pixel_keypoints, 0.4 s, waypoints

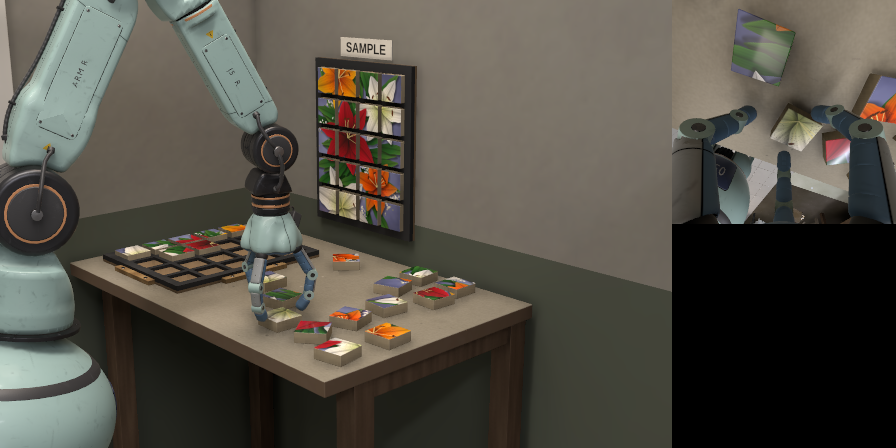R -99 125 1518, 1 97 26, 64 19 -74, 70, tips 0 -43 146, 37 22 147, -37 21 147. Base. Camera 542, -1 -97 -26

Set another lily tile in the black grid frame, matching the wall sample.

R435518502426620494448634510t500508500i491495499m509495499 B500500500
